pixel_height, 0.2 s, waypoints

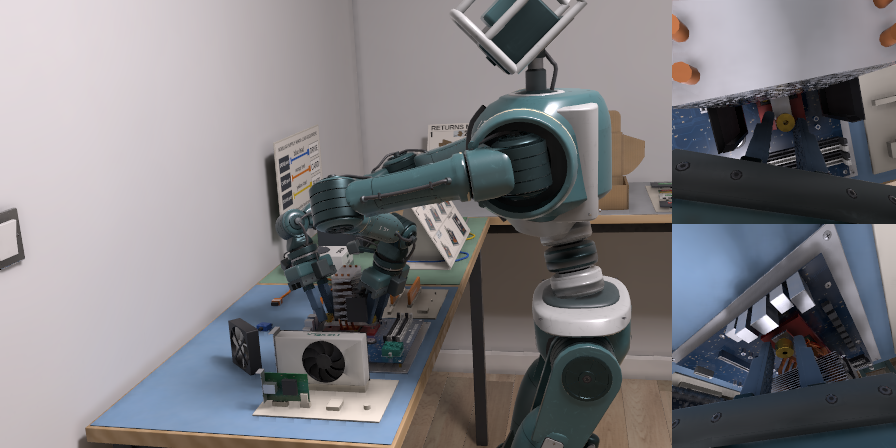R -65 589 1713, 30 92 -26, 64 0 77, 24. L 35 588 1680, -29 92 25, 64 0 77, 24. Base. Camera 638, -2 22 97, 100 8 0

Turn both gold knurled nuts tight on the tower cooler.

R326313049500440500509 L373314048500441500509 B500500500
